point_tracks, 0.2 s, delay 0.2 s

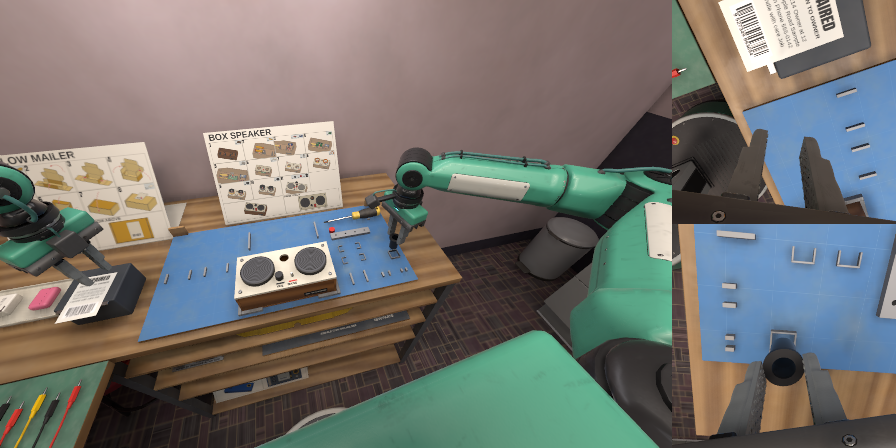R 166 31 649, -1 71 70, -48 -62 62, 30. L -478 95 465, 0 72 69, 28 -67 69, 27. Base. Camera 574, 0 -72 -70
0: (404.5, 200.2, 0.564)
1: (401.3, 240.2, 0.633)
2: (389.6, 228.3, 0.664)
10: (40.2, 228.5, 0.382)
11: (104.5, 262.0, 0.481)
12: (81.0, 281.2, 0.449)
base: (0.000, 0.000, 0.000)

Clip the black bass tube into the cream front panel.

0: (366.1, 194.0, 0.527)
1: (363.8, 233.5, 0.605)
2: (359.5, 228.5, 0.617)
10: (40.3, 228.5, 0.382)
11: (104.5, 262.0, 0.482)
12: (81.0, 281.1, 0.449)
